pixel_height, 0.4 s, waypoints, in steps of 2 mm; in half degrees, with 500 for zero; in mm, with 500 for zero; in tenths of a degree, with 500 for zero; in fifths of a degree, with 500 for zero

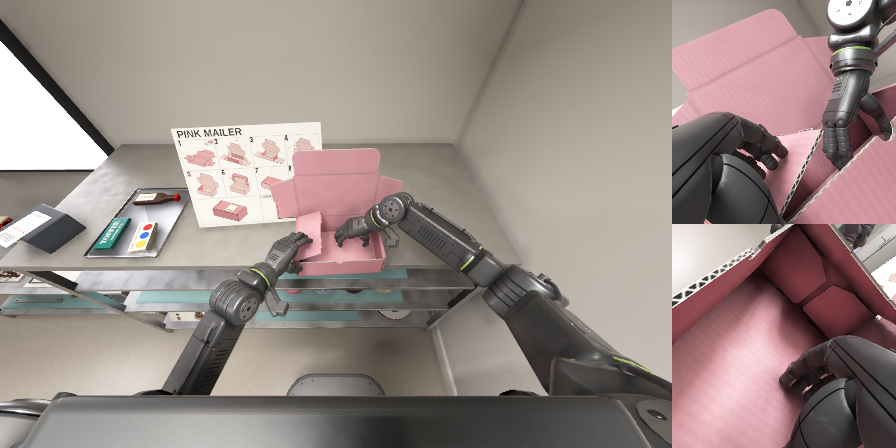R 51 577 378, -1 100 8, -100 -1 5, 60, tips 12 3 104, 17 76 105, 3 75 105, -11 77 102, -23 77 91. L -83 507 299, 39 80 46, -29 58 -76, 64, tips 13 -2 104, 18 -80 106, 3 -77 105, -10 -73 102, -23 -74 91. Base. Head 0 52. Camera 1452, 0 78 62, 100 0 0

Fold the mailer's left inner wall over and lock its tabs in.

R352245432499500499498t501502501i501498500m500500500r500500500l500501500 L304256462466496512501t500502500i500501499m500499500r500494500l500496499 B500500500
